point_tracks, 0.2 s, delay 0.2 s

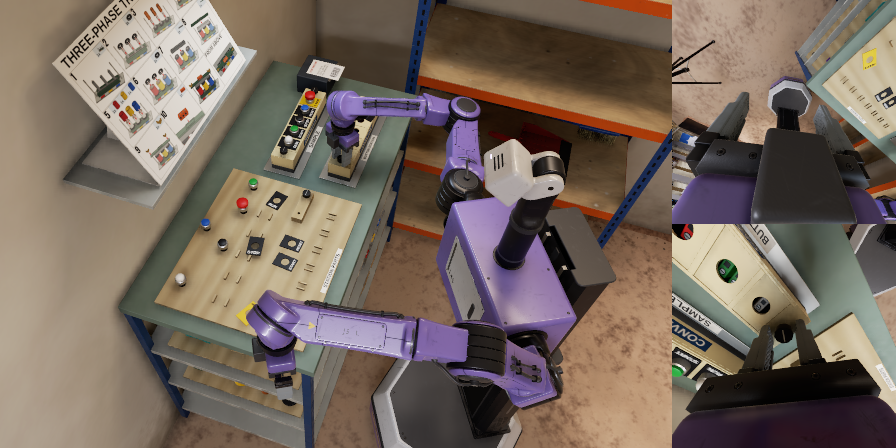R 16 -198 1768, -3 59 81, 65 63 -44, 33. L -104 275 1129, -3 59 81, -18 -80 58, 94. Base. Camera 1397, 3 -59 -81
0: (341.7, 128.0, 1.671)
1: (334.5, 151.7, 1.779)
2: (346.1, 162.0, 1.756)
10: (277.2, 339.9, 1.033)
11: (276.9, 339.7, 1.162)
12: (284.4, 395.6, 1.097)
base: (0.000, 0.000, 0.000)

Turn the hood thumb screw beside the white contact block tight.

0: (341.6, 127.8, 1.671)
1: (331.4, 157.9, 1.764)
2: (348.9, 155.6, 1.771)
10: (277.1, 339.9, 1.033)
11: (276.8, 339.8, 1.162)
12: (284.3, 395.6, 1.097)
